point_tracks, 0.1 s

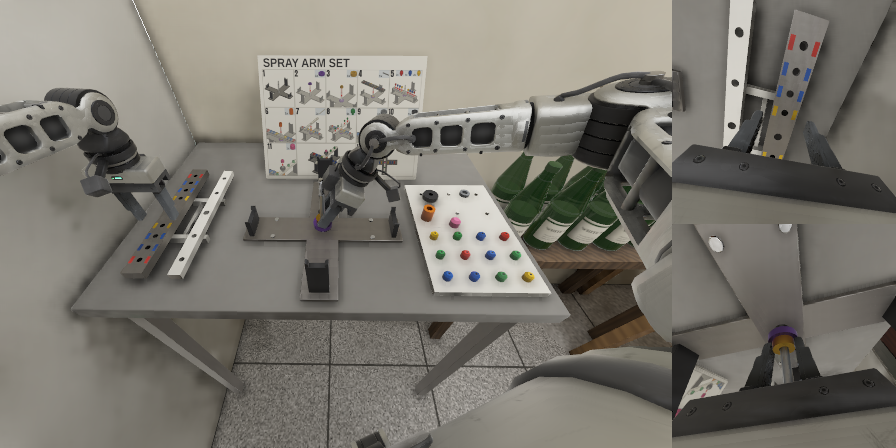R -25 -16 547, -47 61 64, -1 72 -69, 29. L -374 -22 525, 0 69 72, -100 1 -1, 58. Base. Head -20 46. Camera 418, 0 -69 -72
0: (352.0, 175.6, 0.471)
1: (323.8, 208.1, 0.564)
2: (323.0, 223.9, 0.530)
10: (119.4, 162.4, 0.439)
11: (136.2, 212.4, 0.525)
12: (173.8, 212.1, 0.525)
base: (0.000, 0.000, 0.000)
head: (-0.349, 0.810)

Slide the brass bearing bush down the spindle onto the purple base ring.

0: (352.1, 176.1, 0.471)
1: (324.0, 206.5, 0.569)
2: (322.9, 226.6, 0.527)
10: (120.2, 164.3, 0.441)
11: (136.9, 213.7, 0.528)
12: (174.2, 213.6, 0.528)
